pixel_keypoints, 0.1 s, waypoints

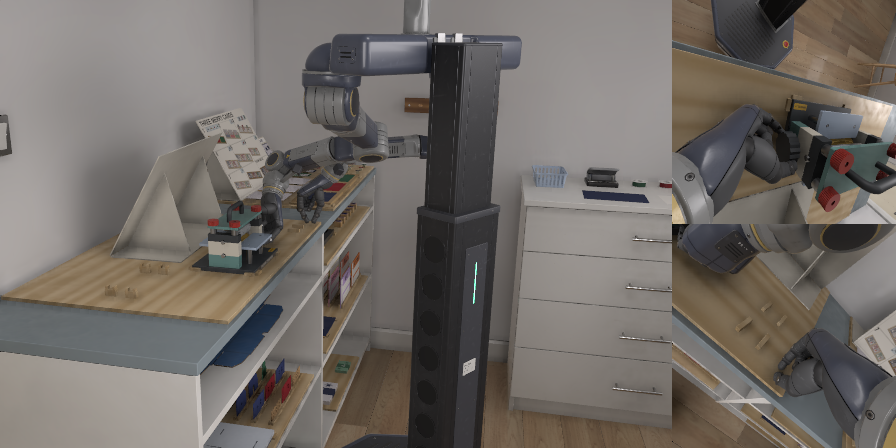R -77 -15 2060, -1 96 27, -100 -3 4, 0, tips 16 37 124, 16 56 125, 6 44 74, -10 40 66, -21 39 59. L -219 23 1811, -62 45 -65, -48 -87 -15, 28, tips 13 -18 124, 14 -76 125, 6 -45 63, -10 -43 56, -22 -42 51. Base. Camera 569, 1 -96 -27

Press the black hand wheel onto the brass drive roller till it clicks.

R474436500479494500469494501t499497501i499503501m500500500r500500500l500500500 L444485495411506494417522493t507460486i508543483m500500501r500500500l500500500 B500500500
